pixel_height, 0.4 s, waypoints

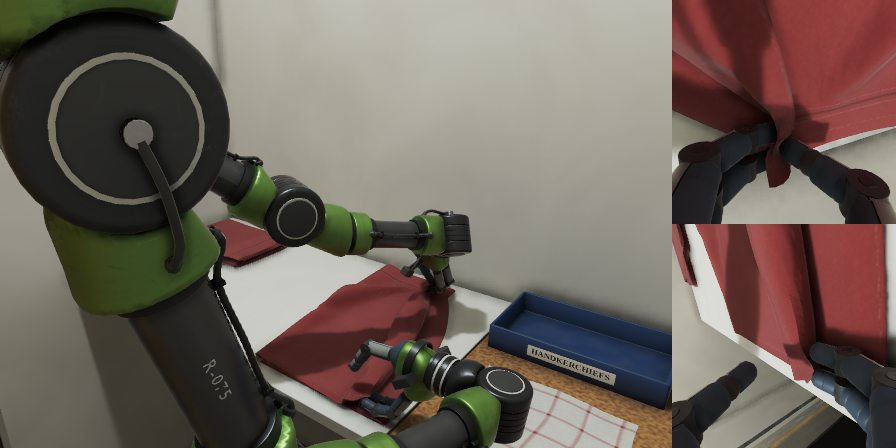R 42 540 721, -63 58 52, 43 82 -39, 43, tips 0 -31 146, 12 29 147, -12 29 147. L 222 556 1108, 18 89 43, -55 -27 79, 0, tips 0 5 142, 12 -9 145, -12 -10 146. Base. Camera 588, 0 34 94, 100 1 0

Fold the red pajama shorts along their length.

R363378053500500500515t500491500i500510500m500509500 L433283032t500492496i500508496m500509496 B500500500
